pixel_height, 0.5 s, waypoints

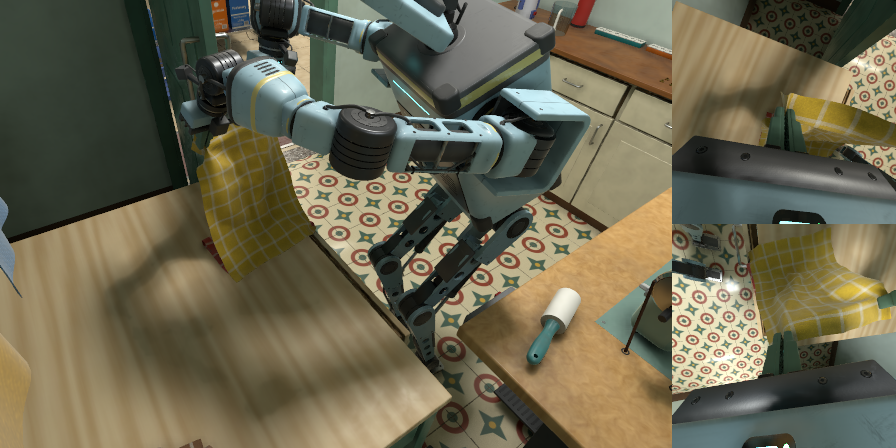R -142 508 972, -14 98 -15, -69 -20 -70, 2. L -273 536 839, -37 89 26, 71 9 69, 3. Base. Camera 974, 3 68 74, 100 -4 0

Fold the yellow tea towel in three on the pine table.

R261106450503501503502 L197144421500500500503 B500500500
